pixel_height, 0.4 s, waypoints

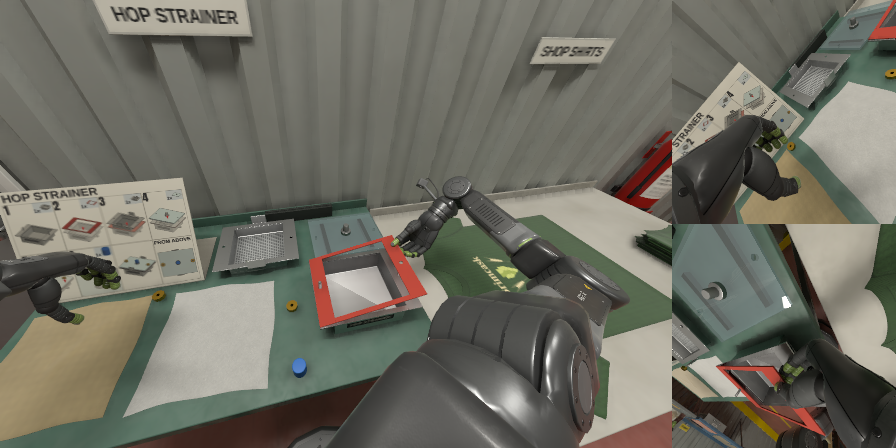R 168 442 442, -84 11 -53, 4 99 13, 0, tips 15 41 123, 20 54 125, 5 52 125, -12 50 121, -27 51 108. L -439 375 227, 0 100 0, -11 0 -99, 53, tips 15 -13 124, 21 -81 125, 4 -81 125, -12 -82 122, -27 -84 109. Base. Head -43 39. Camera 567, 1 64 77, 100 -1 0

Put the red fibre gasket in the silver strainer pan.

R393247112511501474500t505531483i499479489m500490495r500498499l500500500 L093298192500500500501t500500500i500500500m500500500r500500500l500500500 B500500500 E500500
